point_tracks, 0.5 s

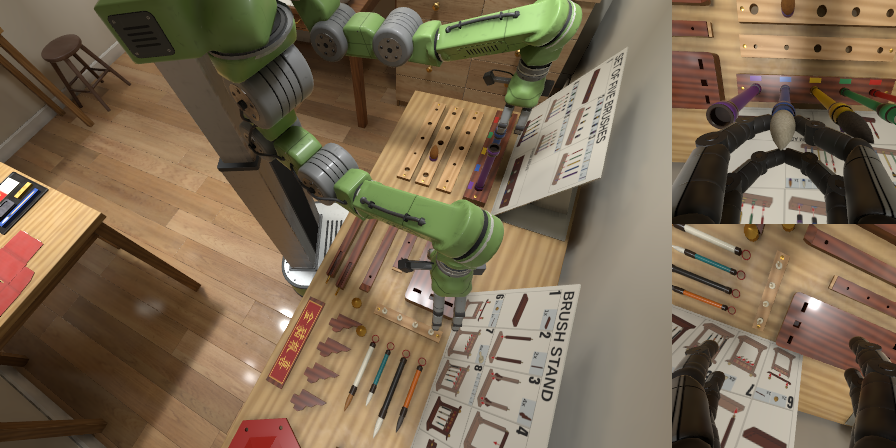R 217 132 683, 15 47 87, 7 -88 47, 126, tips 18 -74 147, 18 74 147, -18 74 147, -18 -74 147. L 432 -242 827, 16 49 85, 45 -81 38, 14, tips 18 14 145, 18 -17 145, -18 -4 141, -18 5 141. Base. Camera 866, -15 -47 -87
0: (450.6, 266.6, 0.579)
1: (444.8, 324.4, 0.649)
2: (438.9, 254.6, 0.717)
3: (0.018, -0.074, 0.147)
4: (0.018, 0.074, 0.147)
5: (-0.018, 0.074, 0.147)
6: (-0.018, -0.074, 0.147)
10: (525.8, 83.5, 0.724)
11: (511.9, 120.0, 0.833)
12: (508.4, 129.7, 0.820)
13: (0.018, 0.014, 0.145)
14: (0.018, -0.017, 0.145)
15: (-0.018, -0.004, 0.141)
16: (-0.018, 0.005, 0.141)
base: (0.000, 0.000, 0.000)

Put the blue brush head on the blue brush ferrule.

0: (452.1, 266.7, 0.579)
1: (446.0, 324.5, 0.649)
2: (439.9, 254.7, 0.717)
10: (527.2, 83.6, 0.723)
11: (511.7, 121.9, 0.830)
12: (509.6, 127.6, 0.823)
13: (0.018, -0.018, 0.126)
14: (0.018, 0.031, 0.113)
15: (-0.018, 0.028, 0.117)
16: (-0.018, -0.027, 0.117)
